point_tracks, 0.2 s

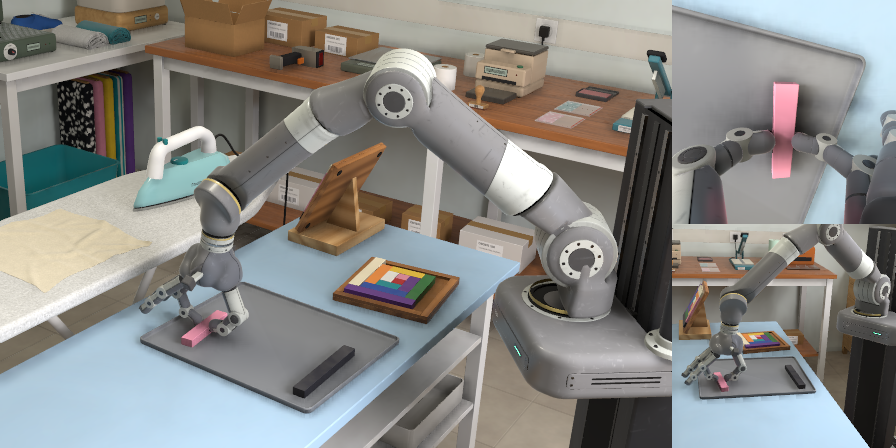R -250 193 1827, -18 88 44, -89 -34 32, 17, tips 0 -22 157, 30 115 165, 0 19 160, -30 116 164. Base. Camera 1698, 5 -92 -39
0: (211.5, 270.3, 1.774)
1: (212.0, 328.1, 1.821)
2: (195.5, 320.8, 1.833)
3: (0.000, -0.022, 0.157)
4: (0.030, 0.115, 0.165)
5: (0.000, 0.019, 0.160)
6: (-0.030, 0.116, 0.164)
base: (0.000, 0.000, 0.000)

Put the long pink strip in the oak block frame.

0: (211.5, 268.6, 1.773)
1: (208.7, 325.0, 1.822)
2: (198.7, 320.6, 1.829)
3: (0.000, -0.021, 0.157)
4: (0.030, 0.112, 0.166)
5: (0.000, 0.016, 0.158)
6: (-0.030, 0.112, 0.167)
